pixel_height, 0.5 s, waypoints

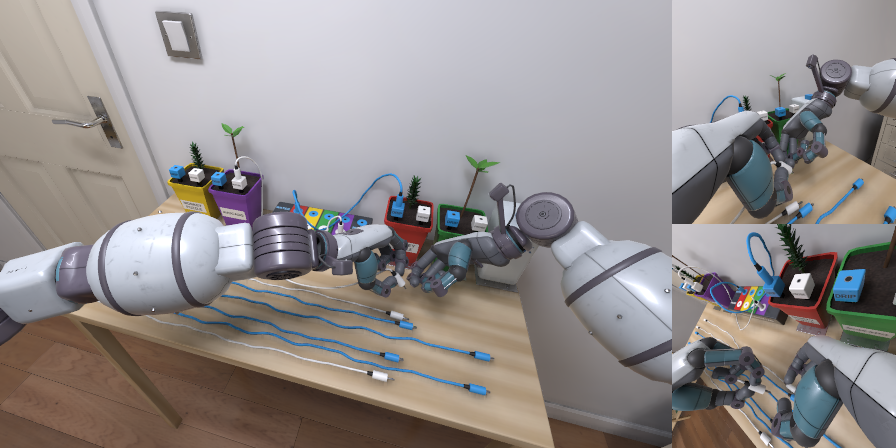R 170 485 379, -71 43 -55, -20 63 75, 13, tips 24 34 133, 26 82 135, 9 54 92. L 126 463 384, 56 82 -11, -51 24 -83, 0, tips 23 -45 133, 27 -73 134, 9 -56 79. Base. Camera 578, 1 65 76, 100 -2 0

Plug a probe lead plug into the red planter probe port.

R434293107524491483512t500490502i499510501m500500500 L403260141512515513500t504479487i504520488m500501500 B500500500
